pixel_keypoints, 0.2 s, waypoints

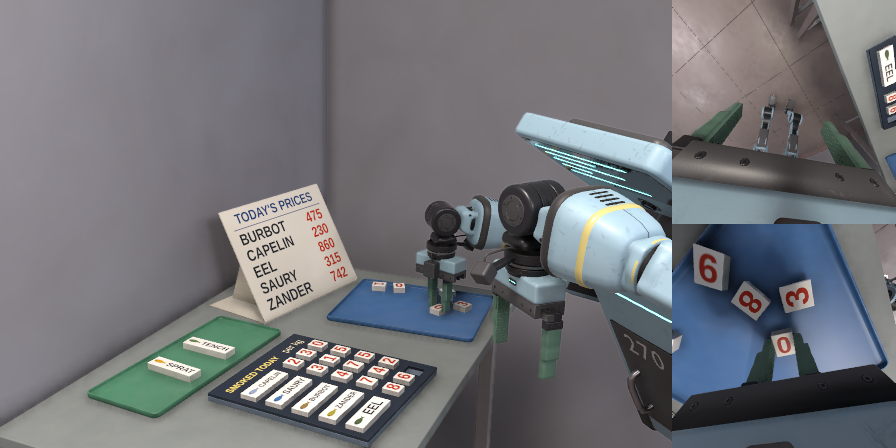R 241 187 1898, 0 96 28, 71 20 -68, 27. L 261 178 1140, 0 96 28, -34 -27 90, 110. Base. Camera 741, 0 -96 -28

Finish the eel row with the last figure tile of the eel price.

R603529492594599490608606493 B500500500
